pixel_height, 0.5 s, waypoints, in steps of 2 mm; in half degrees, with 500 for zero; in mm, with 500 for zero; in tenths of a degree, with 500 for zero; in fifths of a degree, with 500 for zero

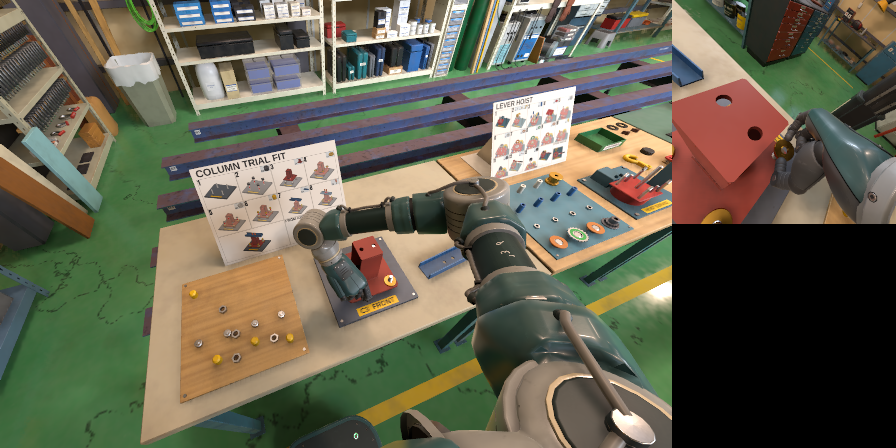R 48 631 312, 11 99 9, 64 0 -77, 17, tips 17 24 107, 18 68 108, 6 45 63, -10 42 56, -22 42 51. Base. Head -20 49. Camera 1557, 0 76 65, 100 0 0

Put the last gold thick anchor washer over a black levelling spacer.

R353292454499500501485t499504498i501495499m500500500r501499501l501499501 B500500500
